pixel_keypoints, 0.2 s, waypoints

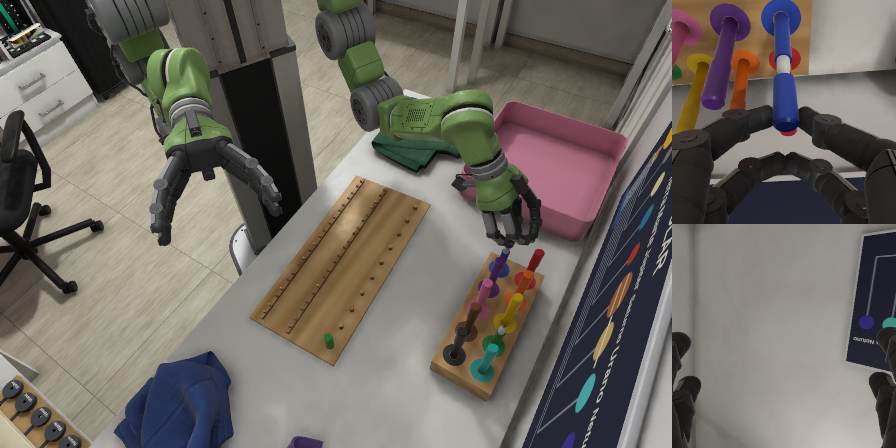R -152 -12 587, 34 85 -41, 93 -26 24, 126, tips 18 -74 147, 18 74 147, -18 74 147, -18 -74 147. L 339 20 823, 52 74 43, 63 -67 39, 11, tips 18 14 146, 18 -13 146, -18 -4 143, -18 7 143. Base. Camera 1634, -7 -60 -80

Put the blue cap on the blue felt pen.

R363378500r500500500 L657447514684515510679527515t500499500i500502500m500501500r500499500 B500500500
